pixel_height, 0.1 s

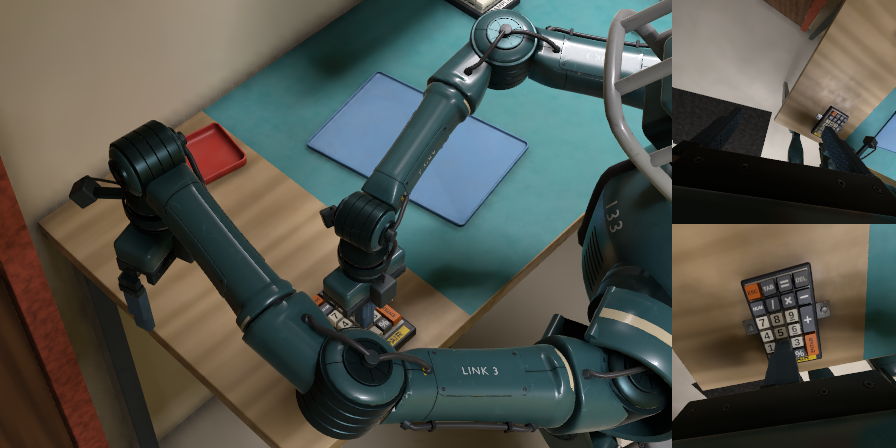R 17 1287 866, 0 100 0, 71 0 70, 0. L -202 1034 747, 0 100 0, 48 0 88, 110. Base. Camera 1340, -1 78 62, 100 2 0

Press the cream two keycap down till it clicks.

R364317048500500500501 L174280306 B500500500
